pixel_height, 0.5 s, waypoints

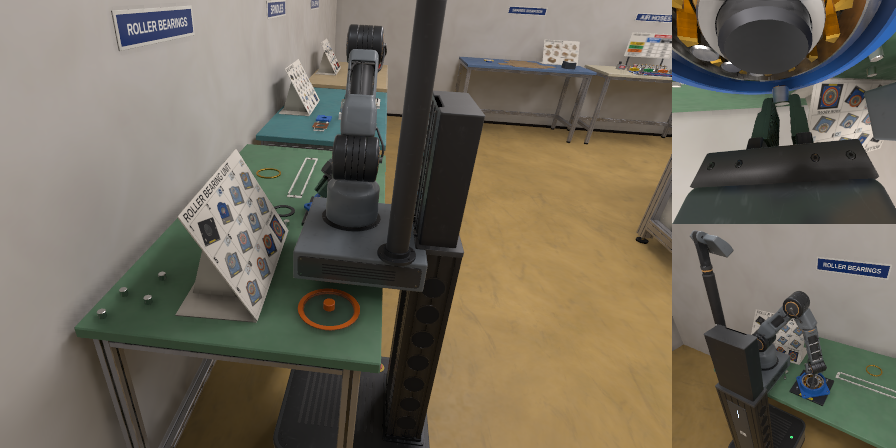R -19 584 1270, -59 76 -27, 41 -1 -91, 17. Base. Camera 677, 2 49 87, 100 -5 0

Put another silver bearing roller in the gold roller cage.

R321197070500500500491 B500500500
